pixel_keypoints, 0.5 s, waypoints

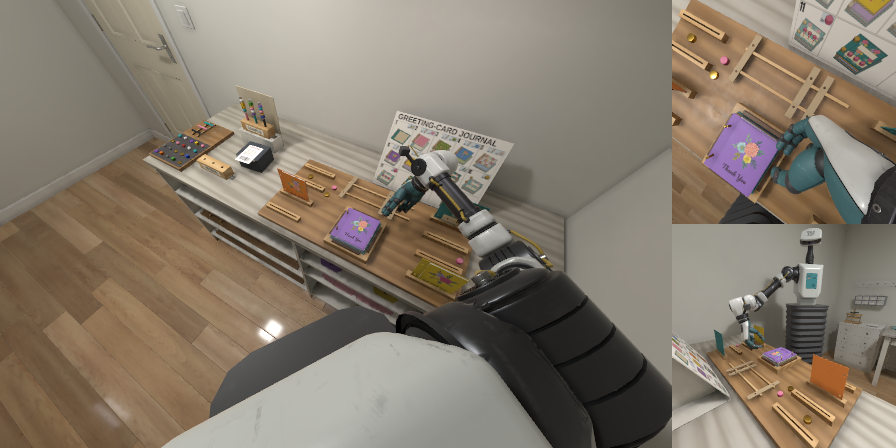R 173 -41 762, -62 75 23, 19 -14 97, 25, tips 15 27 124, 24 67 125, 7 67 125, -10 40 66, -22 39 60. Base. Head -25 55. Camera 733, 0 -57 -82

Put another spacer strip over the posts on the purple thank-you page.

R562414527554466579546457560t500500500m500500500r500500500l500500499 B500500500
